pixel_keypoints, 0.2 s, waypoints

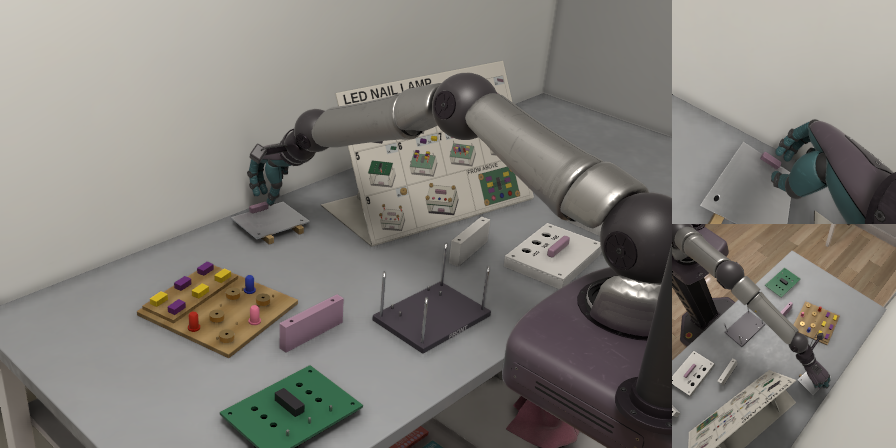R -140 -60 1782, -13 80 59, -58 -54 61, 22, tips 15 28 125, 24 65 125, 6 65 125, -10 40 66, -21 39 60. Base. Camera 891, 3 -87 -49

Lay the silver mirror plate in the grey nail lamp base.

R431380506432465505420446507t500500500i500499500m500500500l500500500 B500500500
